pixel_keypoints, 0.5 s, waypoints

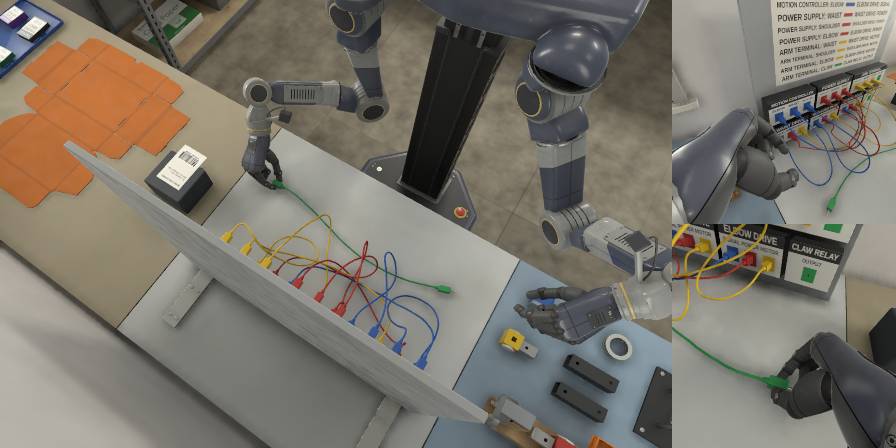R -162 -113 1171, 40 57 72, -54 78 -32, 2, tips 16 36 124, 16 59 125, 7 45 63, -10 41 57, -22 42 51. L 343 140 782, -48 -2 88, 73 -56 39, 11, tips 15 -28 124, 15 -65 125, 7 -43 74, -10 -40 66, -21 -39 59. Base. Camera 1056, -3 -38 -92

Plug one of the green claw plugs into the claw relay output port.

R422381511447425510444430512t500502500i500498499m500500500r500501499l500500500 L755634500694606500684622500t500500500i501501500m500500499r500500500l499500500 B500500500
